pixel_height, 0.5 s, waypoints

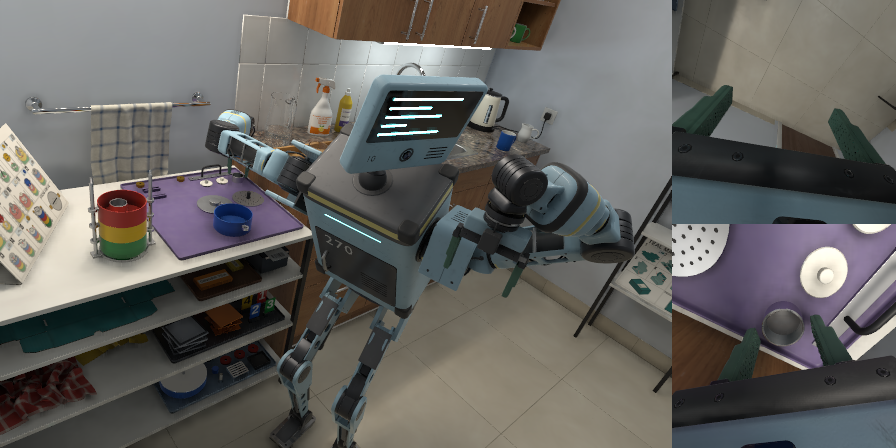R -230 879 1775, 0 100 0, -100 0 8, 58. L 378 496 743, 0 100 0, 84 0 -54, 110. Base. Camera 921, 10 50 86, 98 -20 0

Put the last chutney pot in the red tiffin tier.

R237175027500500500500 L476274425 B500500500
